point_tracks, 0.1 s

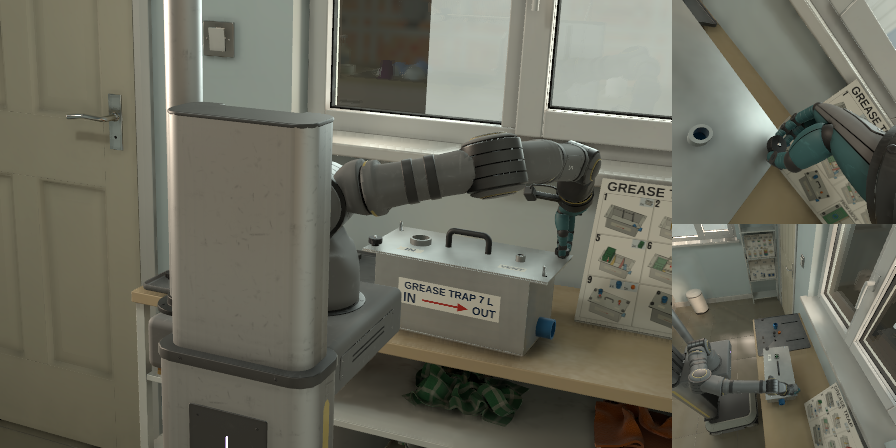R 426 47 1752, -3 96 27, 28 -25 93, 20, tips 12 23 104, 18 56 105, 3 56 104. Base. Camera 692, 3 -96 -28
0: (568.2, 186.2, 1.719)
1: (561.1, 251.3, 1.733)
2: (562.3, 245.3, 1.770)
3: (0.012, 0.023, 0.104)
4: (0.018, 0.056, 0.105)
5: (0.003, 0.056, 0.104)
base: (0.000, 0.000, 0.000)

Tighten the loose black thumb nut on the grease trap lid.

0: (567.9, 186.3, 1.719)
1: (557.8, 249.6, 1.743)
2: (564.7, 247.0, 1.760)
3: (0.014, 0.039, 0.099)
4: (0.017, 0.045, 0.102)
5: (0.004, 0.054, 0.104)
